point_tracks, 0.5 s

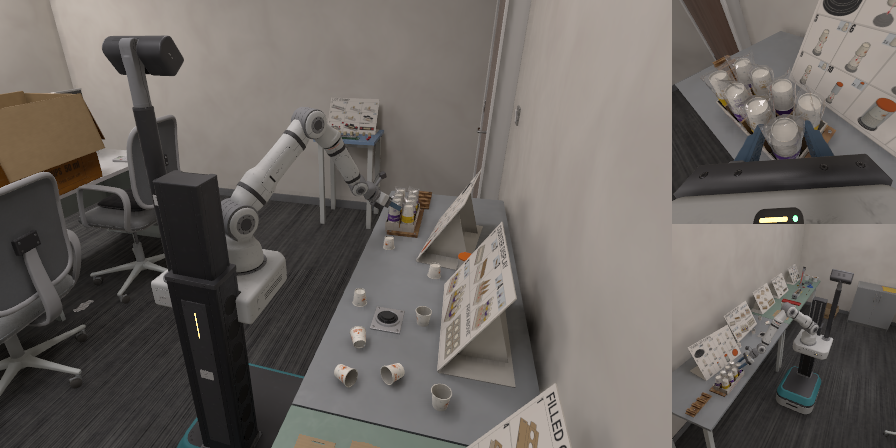R 251 -80 1797, 73 34 59, 48 36 -80, 54. Base. Camera 1606, -1 -90 -43
0: (374.3, 194.0, 1.726)
1: (388.0, 201.8, 1.826)
2: (398.1, 207.4, 1.767)
base: (0.000, 0.000, 0.000)

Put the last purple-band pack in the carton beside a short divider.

0: (373.9, 193.7, 1.724)
1: (386.6, 201.2, 1.831)
2: (398.8, 207.8, 1.760)
